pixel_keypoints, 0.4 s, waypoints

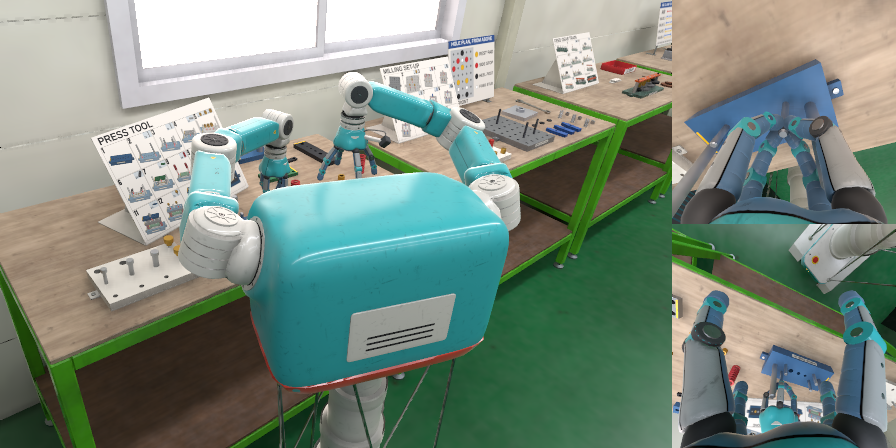R 30 -128 1300, -7 85 53, -93 13 -33, 126, tips 0 -73 123, 72 0 123, 0 72 123, -72 0 123. L -177 -76 1448, -11 86 50, 47 -40 79, 4, tips 0 9 123, 9 0 123, 0 -9 124, -9 0 123. Base. Camera 801, 7 -85 -53

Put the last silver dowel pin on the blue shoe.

R515356500 L439401501438458499435461504t500489493i483501490m502518489r515501491
